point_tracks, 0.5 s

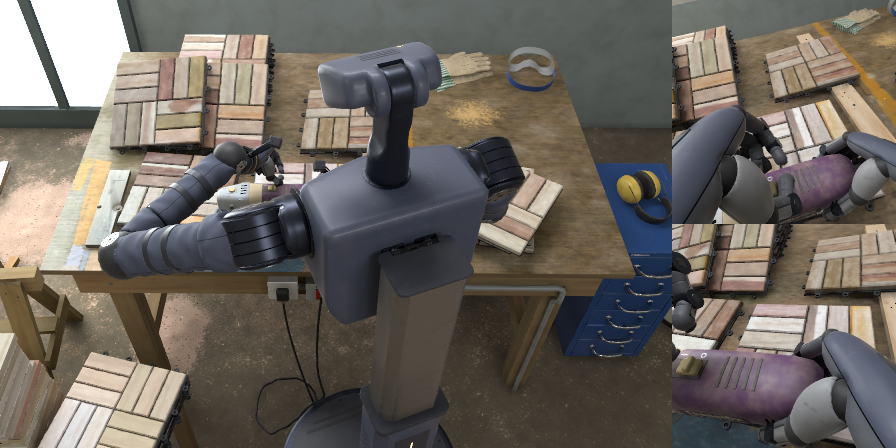R -86 -57 1697, -69 49 52, 10 -66 75, 41, tips 13 10 127, 19 73 126, 3 60 127, -12 58 122, -27 61 109. L -132 -117 1622, 47 56 68, 6 75 -66, 3, tips 18 -32 107, 18 -57 108, 6 -43 74, -10 -40 66, -22 -39 60. Base. Camera 1380, 1 -66 -75
0: (333.8, 176.1, 1.634)
1: (300.0, 208.3, 1.674)
2: (303.3, 193.4, 1.719)
3: (0.013, 0.010, 0.127)
4: (0.019, 0.073, 0.126)
5: (0.003, 0.060, 0.127)
6: (-0.012, 0.058, 0.122)
7: (-0.027, 0.061, 0.109)
10: (254.7, 144.3, 1.540)
11: (281.5, 179.0, 1.614)
12: (281.4, 172.4, 1.630)
13: (0.018, -0.032, 0.107)
14: (0.018, -0.057, 0.108)
15: (0.006, -0.043, 0.074)
16: (-0.010, -0.040, 0.066)
17: (-0.022, -0.039, 0.060)
base: (0.000, 0.000, 0.000)

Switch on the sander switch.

0: (335.5, 175.8, 1.632)
1: (300.7, 205.3, 1.675)
2: (303.1, 194.1, 1.709)
3: (0.024, 0.031, 0.126)
4: (0.021, 0.053, 0.121)
5: (0.005, 0.048, 0.122)
7: (-0.028, 0.061, 0.109)
10: (255.5, 148.0, 1.554)
11: (282.0, 182.3, 1.628)
12: (282.1, 176.7, 1.641)
13: (0.018, -0.037, 0.106)
14: (0.019, -0.055, 0.107)
15: (0.006, -0.044, 0.075)
17: (-0.021, -0.039, 0.060)
